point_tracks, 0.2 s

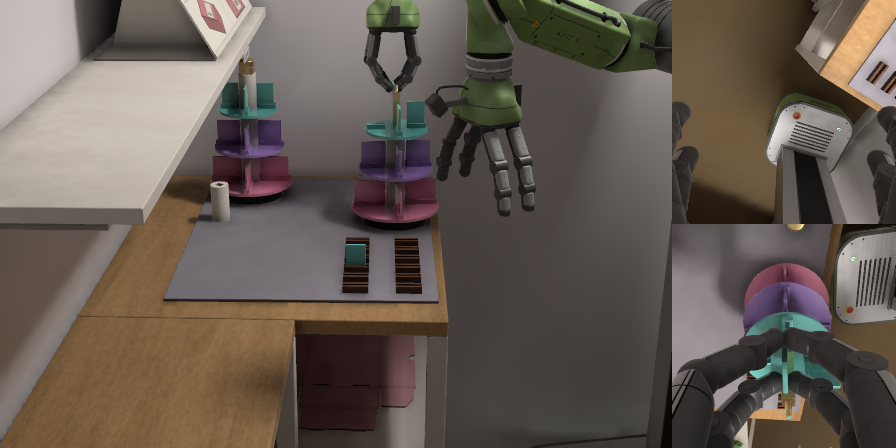R 99 -248 1885, 1 97 23, 100 -2 5, 0, tips 18 -6 146, 18 6 146, -18 9 147, -18 -8 147. L 196 -50 1426, 1 93 38, -44 -33 83, 126, tips 18 74 147, 18 -74 147, -18 -74 147, -18 74 147. Base. Camera 721, -1 -93 -37
0: (391.6, 12.4, 1.858)
1: (385.6, 82.0, 1.885)
2: (396.9, 81.9, 1.886)
3: (0.018, -0.006, 0.146)
4: (0.018, 0.006, 0.146)
5: (-0.018, 0.009, 0.147)
6: (-0.018, -0.008, 0.147)
10: (486.4, 97.4, 1.381)
11: (453.2, 169.0, 1.487)
12: (514.6, 202.5, 1.366)
13: (0.018, 0.074, 0.147)
14: (0.018, -0.074, 0.147)
15: (-0.018, -0.074, 0.147)
16: (-0.018, 0.074, 0.147)
base: (0.000, 0.000, 0.000)

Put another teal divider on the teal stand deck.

0: (391.6, 13.6, 1.859)
1: (385.8, 83.2, 1.886)
2: (397.1, 83.0, 1.887)
3: (0.018, -0.004, 0.145)
4: (0.018, 0.002, 0.145)
5: (-0.018, 0.003, 0.144)
6: (-0.018, -0.002, 0.145)
10: (486.0, 97.4, 1.381)
11: (452.7, 169.0, 1.487)
12: (514.1, 202.5, 1.366)
